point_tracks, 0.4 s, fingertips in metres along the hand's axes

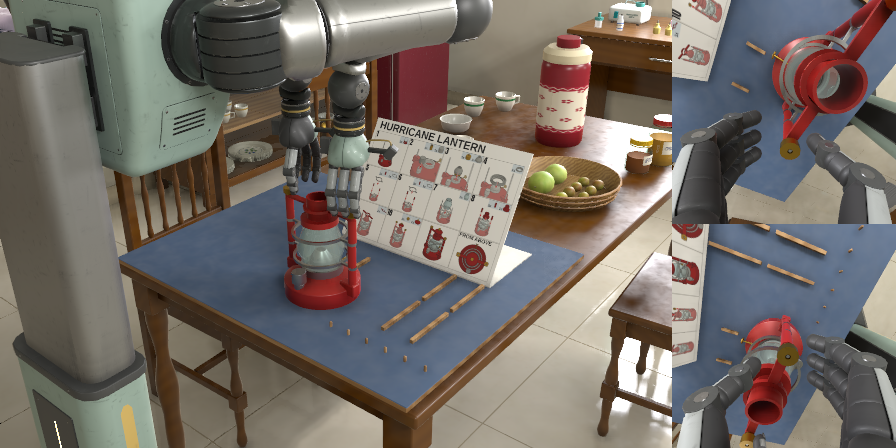R 29 -43 1480, 2 90 44, -30 43 -85, 50, tips 0 -35 145, 23 33 147, 0 33 147, -23 33 146. L -77 -93 1589, 3 89 45, -30 43 -85, 49, tips 0 34 145, 23 -33 146, 0 -33 146, -23 -32 146. Base. Camera 863, -3 -90 -44
0: (348.5, 144.2, 1.427)
1: (354.4, 194.4, 1.510)
2: (344.3, 208.6, 1.450)
3 thumb: (0.000, -0.035, 0.145)
4 index: (0.023, 0.033, 0.147)
5 middle: (0.000, 0.033, 0.147)
6 ring: (-0.023, 0.033, 0.146)
10: (295.8, 125.5, 1.536)
11: (292.9, 185.7, 1.560)
12: (304.1, 173.1, 1.619)
13 thumb: (0.000, 0.034, 0.145)
14 index: (0.023, -0.033, 0.146)
15 middle: (0.000, -0.033, 0.146)
16 ring: (-0.023, -0.032, 0.146)
base: (0.000, 0.000, 0.000)

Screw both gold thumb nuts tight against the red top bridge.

0: (348.1, 135.4, 1.420)
1: (354.1, 186.2, 1.503)
2: (343.9, 200.3, 1.443)
4 index: (0.023, 0.033, 0.146)
10: (295.4, 116.8, 1.527)
11: (292.5, 177.4, 1.551)
12: (303.7, 165.0, 1.611)
13 thumb: (0.000, 0.035, 0.145)
